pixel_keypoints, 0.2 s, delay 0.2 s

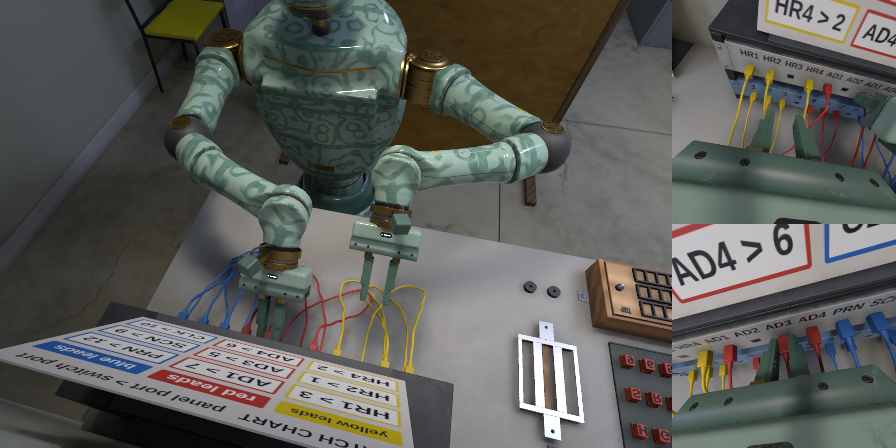R -114 186 662, -16 98 13, -97 -18 16, 14. L 67 121 663, -17 98 10, -97 -18 15, 27. Base. Camera 805, -2 -57 -82

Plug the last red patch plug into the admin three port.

R440570492435674492425671489 L551503500525602500552611500 B500500500
